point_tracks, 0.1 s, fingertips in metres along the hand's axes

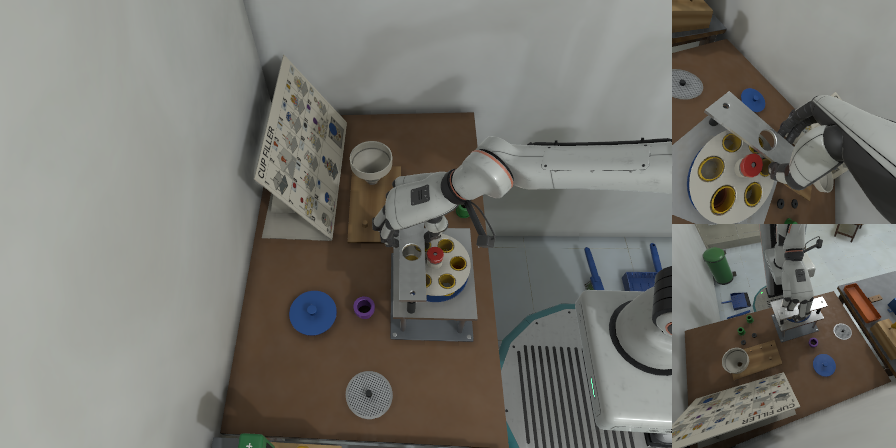R 162 26 1107, 12 38 92, -99 2 12, 48, tips 22 32 176, 34 101 178, 9 101 177, -14 61 79, -31 60 72. Base. Camera 1173, -10 -54 -84
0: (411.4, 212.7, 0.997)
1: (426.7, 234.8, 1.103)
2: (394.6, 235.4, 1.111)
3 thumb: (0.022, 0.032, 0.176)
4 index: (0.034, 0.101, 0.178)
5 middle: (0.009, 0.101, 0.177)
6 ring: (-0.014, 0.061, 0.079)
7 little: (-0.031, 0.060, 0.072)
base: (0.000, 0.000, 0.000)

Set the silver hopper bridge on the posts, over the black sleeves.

0: (411.2, 213.6, 1.000)
1: (423.1, 235.7, 1.106)
2: (398.0, 236.1, 1.113)
3 thumb: (0.025, 0.061, 0.169)
4 index: (0.032, 0.085, 0.175)
5 middle: (0.009, 0.089, 0.174)
6 ring: (-0.014, 0.062, 0.079)
7 little: (-0.030, 0.059, 0.072)
